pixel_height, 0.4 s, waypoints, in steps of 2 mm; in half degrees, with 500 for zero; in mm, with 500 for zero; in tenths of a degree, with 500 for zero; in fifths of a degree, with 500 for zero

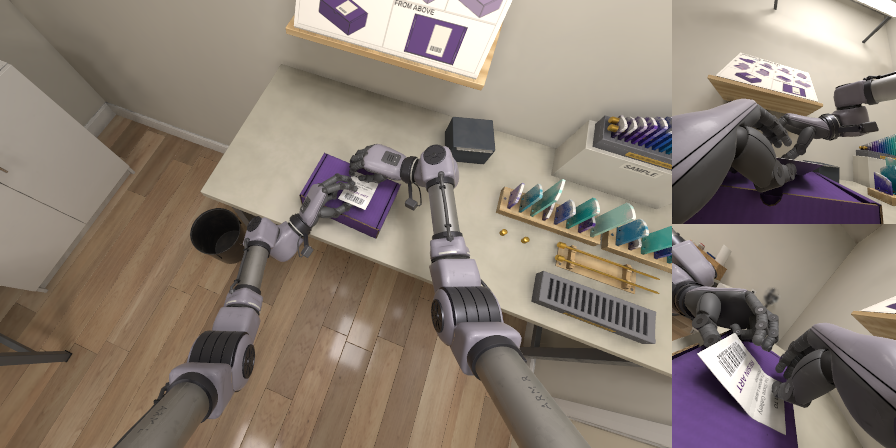R 60 721 423, -46 86 22, -78 -51 37, 12, tips 15 34 124, 22 61 125, 5 60 125, -12 61 122, -31 62 109. L 40 708 355, 93 22 30, 4 75 -66, 29, tips 13 -26 123, 22 -66 125, 5 -74 125, -11 -41 62, -27 -38 56. Base. Head 0 69. Camera 1662, 0 93 36, 100 0 0

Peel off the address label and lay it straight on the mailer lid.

R358177465499500499529t494470502i500500500m500500500r500500500l500500500 L351196477499500500507t505508500i500499500m500503500r500500504l500500503 B500500500
